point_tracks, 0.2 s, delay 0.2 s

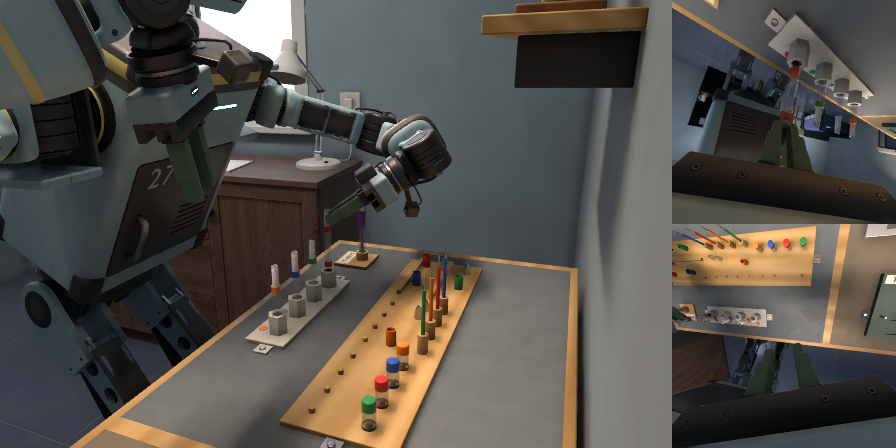R -157 -46 607, 12 86 50, -15 51 -84, 26. L -7 -13 982, -83 55 8, 11 29 -95, 9. Base. Camera 414, -2 -95 -30
0: (168.5, 79.1, 0.546)
1: (205.0, 174.3, 0.626)
2: (190.1, 192.4, 0.587)
10: (385.6, 180.0, 0.973)
11: (332.3, 218.4, 0.968)
12: (330.7, 214.0, 0.996)
base: (0.000, 0.000, 0.000)

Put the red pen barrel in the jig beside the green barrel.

10: (385.4, 185.1, 0.975)
11: (332.0, 222.7, 0.975)
12: (330.9, 219.5, 0.994)
